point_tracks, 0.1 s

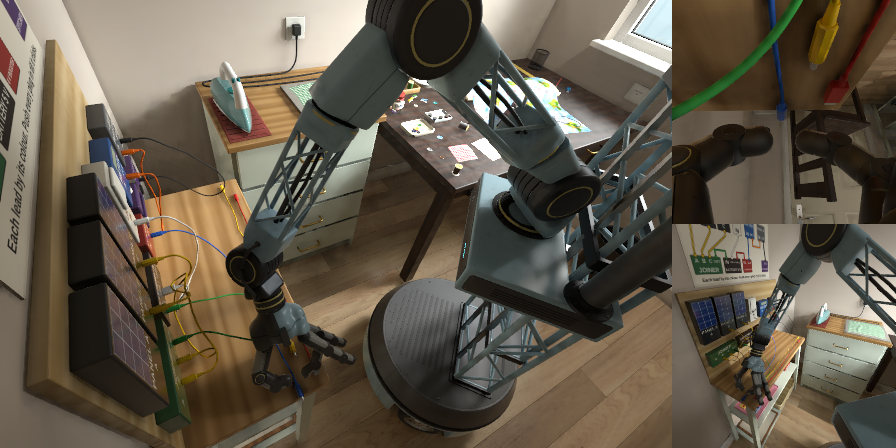R -82 326 691, 25 93 26, 89 -33 32, 20, tips 0 -22 158, 30 123 159, 0 21 160, -30 116 165. Base. Camera 1519, 10 -66 -75
0: (279.2, 329.6, 0.660)
1: (287.4, 382.6, 0.684)
2: (304.8, 373.5, 0.697)
3: (0.000, -0.022, 0.158)
4: (0.030, 0.123, 0.159)
5: (0.000, 0.021, 0.160)
6: (-0.030, 0.116, 0.165)
base: (0.000, 0.000, 0.000)

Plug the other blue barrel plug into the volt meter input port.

0: (281.5, 336.9, 0.666)
1: (289.4, 389.2, 0.691)
2: (306.5, 380.3, 0.703)
4: (0.030, 0.126, 0.156)
6: (-0.030, 0.122, 0.159)
